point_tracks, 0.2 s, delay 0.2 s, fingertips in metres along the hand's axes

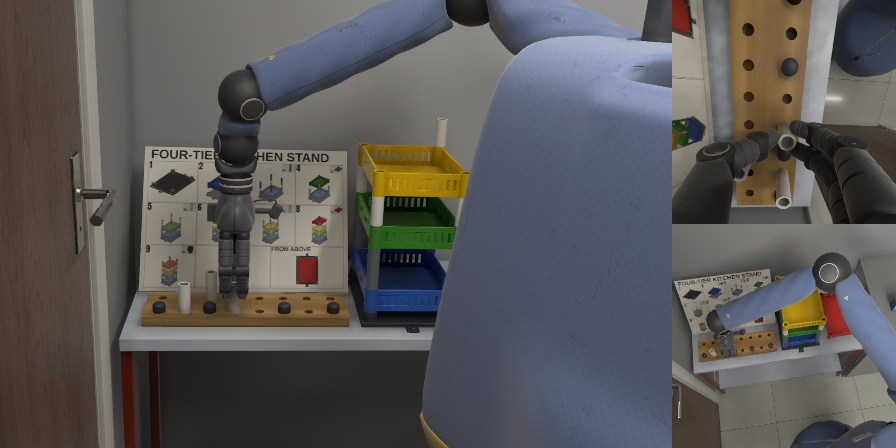R -187 112 1441, -5 96 26, 10 26 -96, 11, tips 0 -17 176, 15 16 178, -15 17 178. Camera 641, 5 -95 -31
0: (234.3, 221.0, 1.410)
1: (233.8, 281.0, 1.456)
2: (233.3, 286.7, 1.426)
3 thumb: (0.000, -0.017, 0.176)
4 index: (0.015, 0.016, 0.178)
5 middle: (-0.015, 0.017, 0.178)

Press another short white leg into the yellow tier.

0: (234.5, 217.8, 1.409)
1: (233.8, 278.9, 1.449)
2: (233.5, 282.5, 1.430)
3 thumb: (0.000, 0.011, 0.161)
4 index: (0.015, -0.007, 0.167)
5 middle: (-0.015, -0.005, 0.168)
